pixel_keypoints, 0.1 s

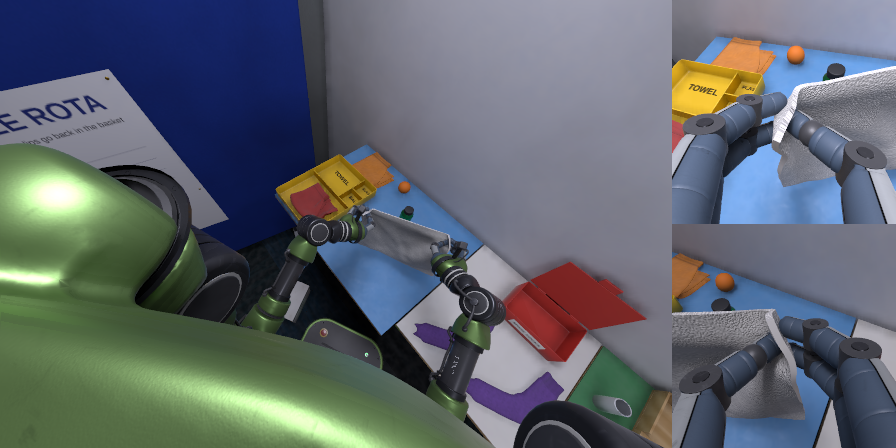R 350 63 698, 40 -44 80, 91 30 -28, 0, tips 0 -8 145, 12 5 147, -12 5 148. L 102 -34 754, 47 -41 78, 79 60 -15, 0, tips 0 6 144, 12 -6 147, -12 -7 143. Base. Camera 933, 0 -50 -87

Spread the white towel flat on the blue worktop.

R600571503595534508605538504t500523486i500482490m500479489 L505514501521493506517488506t500482490i500519490m500510496 B500500500
